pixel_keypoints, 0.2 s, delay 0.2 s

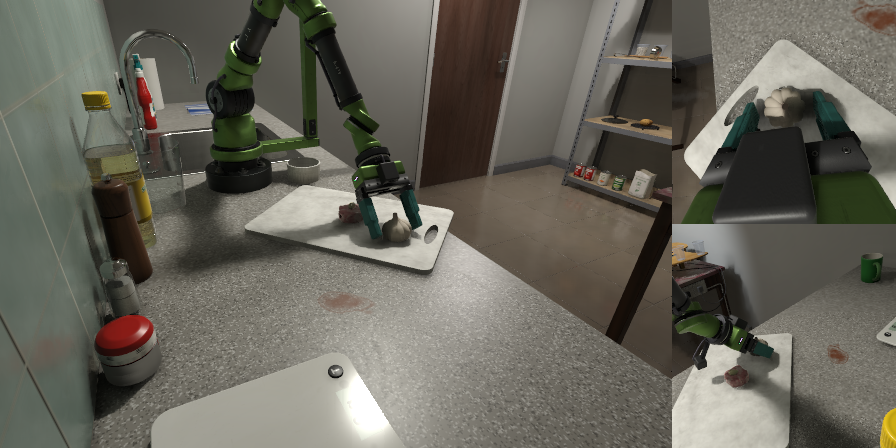R 113 5 726, 29 94 -20, -91 20 -37, 79. Camera 372, 0 -89 -46

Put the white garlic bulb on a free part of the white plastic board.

R540397483
